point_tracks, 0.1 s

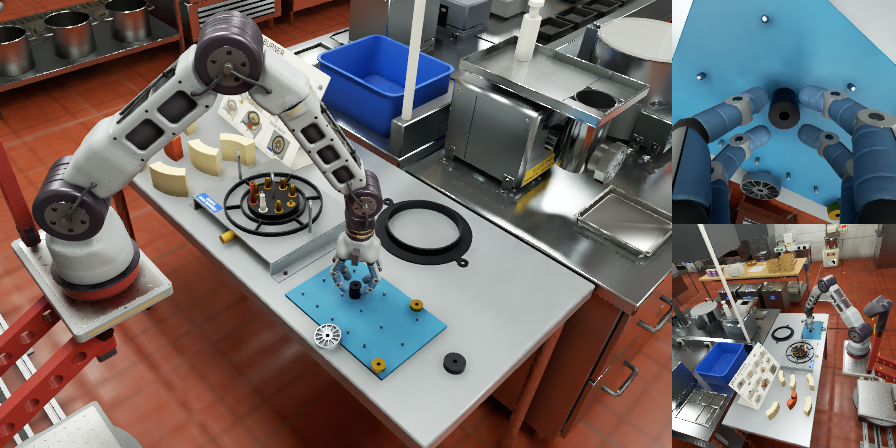R 45 132 1332, -3 76 65, 98 14 -12, 24, tips 18 -20 146, 18 20 147, -18 20 146, -18 -20 146. Base. Camera 1012, 3 -76 -65
0: (357.8, 242.1, 1.253)
1: (345.2, 279.7, 1.334)
2: (364.4, 282.7, 1.329)
3: (0.018, -0.020, 0.146)
4: (0.018, 0.020, 0.147)
5: (-0.018, 0.020, 0.146)
6: (-0.018, -0.020, 0.146)
base: (0.000, 0.000, 0.000)

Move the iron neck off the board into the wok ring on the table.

0: (356.9, 246.4, 1.260)
1: (344.6, 283.6, 1.341)
2: (363.6, 286.5, 1.336)
4: (0.018, 0.020, 0.146)
6: (-0.018, -0.021, 0.146)
